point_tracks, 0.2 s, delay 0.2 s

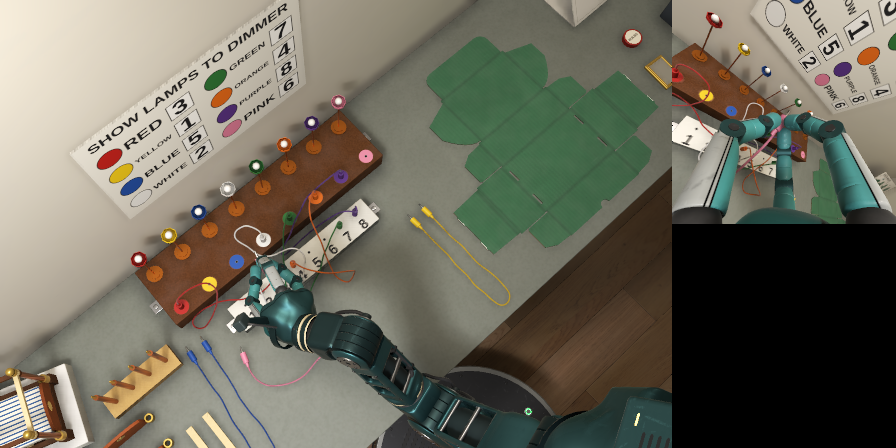R -124 73 1197, -44 -64 63, 73 -66 -16, 7, tips 0 -13 153, 8 5 151, -12 7 153. Base. Camera 2211, 0 -30 -96
0: (290.8, 317.3, 1.121)
1: (256.6, 271.4, 1.199)
2: (268.0, 260.9, 1.194)
3: (0.000, -0.013, 0.153)
4: (0.008, 0.005, 0.151)
5: (-0.012, 0.007, 0.153)
base: (0.000, 0.000, 0.000)

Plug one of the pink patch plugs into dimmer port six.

0: (334.9, 273.3, 1.147)
1: (298.4, 230.3, 1.222)
2: (305.3, 221.8, 1.217)
3: (0.000, -0.010, 0.151)
5: (-0.008, 0.004, 0.151)
